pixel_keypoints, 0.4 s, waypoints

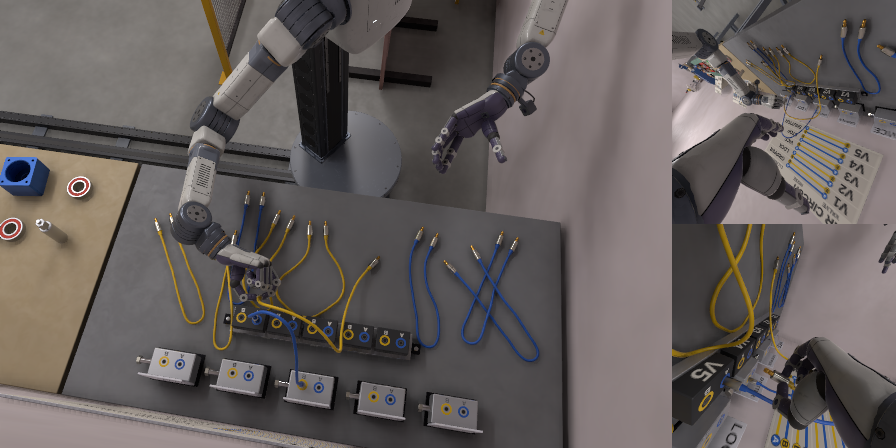R -161 167 1073, 21 98 0, 97 -21 8, 1, tips 18 35 106, 19 58 108, 6 45 63, -10 43 56, -22 42 51. L 261 -120 973, -16 90 -40, 84 -9 -54, 96, tips 15 12 123, 21 -106 124, 4 -106 125, -13 -107 122, -28 -104 102. Base. Camera 1184, -1 -38 -92

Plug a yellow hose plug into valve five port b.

R391553499399636500405633499t501511495i501490495m500499501r500500500l501499501 L636331500t500500500m500500500 B500500500
